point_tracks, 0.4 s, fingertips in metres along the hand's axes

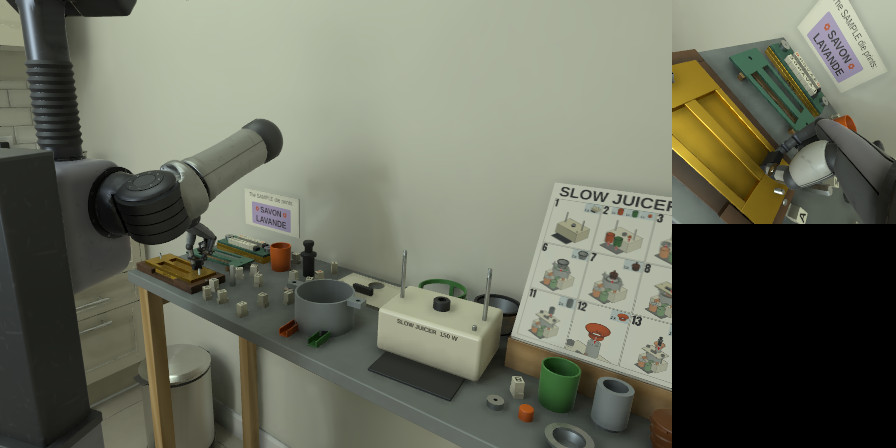R -358 97 1230, -13 98 13, 61 -3 79, 6, tips 13 25 104, 13 51 105, 6 38 53, -9 36 47. Base. Camera 1331, 2 -96 -28
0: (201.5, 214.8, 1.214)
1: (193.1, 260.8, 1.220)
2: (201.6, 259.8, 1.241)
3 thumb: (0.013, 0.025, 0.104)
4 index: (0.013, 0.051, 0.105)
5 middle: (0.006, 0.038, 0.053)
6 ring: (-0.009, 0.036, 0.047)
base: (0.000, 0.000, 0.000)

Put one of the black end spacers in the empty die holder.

0: (200.0, 215.6, 1.211)
1: (194.7, 261.4, 1.224)
2: (201.1, 260.3, 1.240)
3 thumb: (0.014, 0.040, 0.099)
4 index: (0.015, 0.039, 0.101)
5 middle: (0.006, 0.037, 0.054)
6 ring: (-0.008, 0.035, 0.047)
